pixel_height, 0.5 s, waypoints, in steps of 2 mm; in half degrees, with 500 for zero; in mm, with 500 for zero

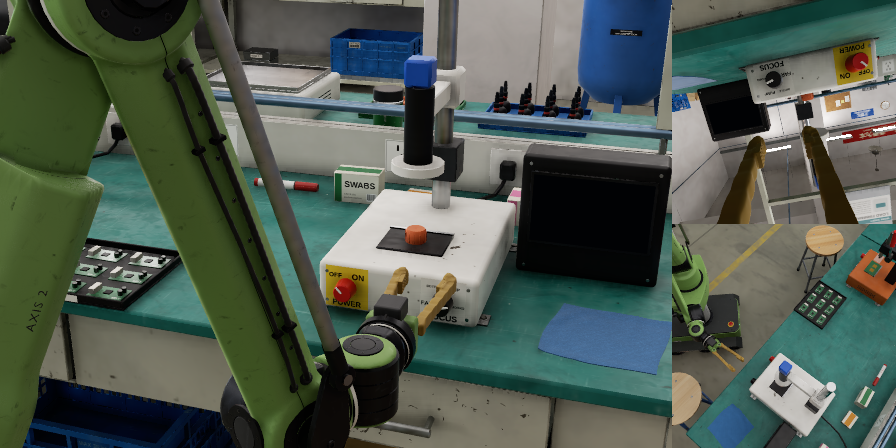R 111 521 1089, 34 1 94, -94 0 34, 46. Camera 1438, 0 37 93, 100 0 0

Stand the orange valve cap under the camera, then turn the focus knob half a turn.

done
